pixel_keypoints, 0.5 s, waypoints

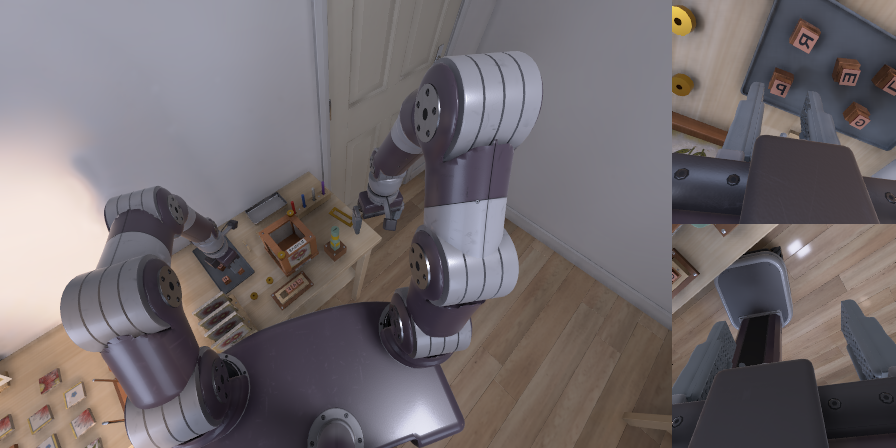R 105 -2 713, 0 53 85, 96 -23 15, 94. L -352 139 889, 1 53 85, -85 -44 29, 34. Base. Camera 902, 0 -53 -85

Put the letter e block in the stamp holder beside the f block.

R544456500518505500557490500 L368532537376550531389560535 B500500500
